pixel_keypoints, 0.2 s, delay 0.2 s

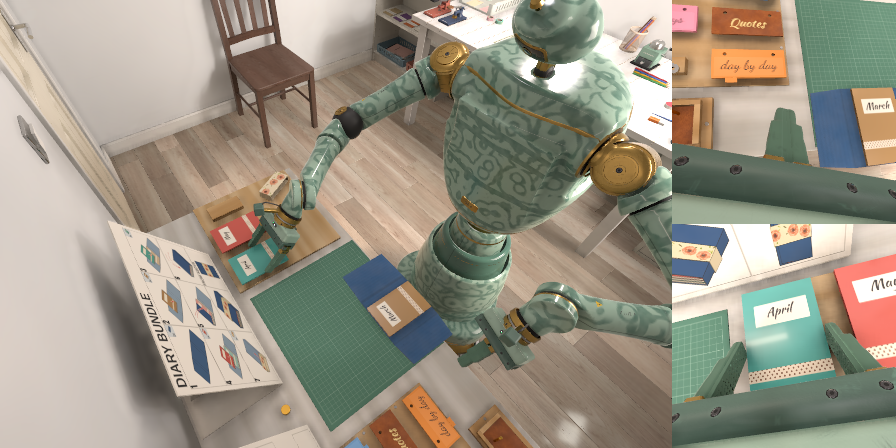R -202 84 990, -56 76 34, -56 -65 51, 89. L 271 286 767, -64 63 44, -34 -74 58, 0. Base. Camera 870, 0 -62 -79

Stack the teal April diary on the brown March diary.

R448493496434563498417525494 L676658500625695500630708500
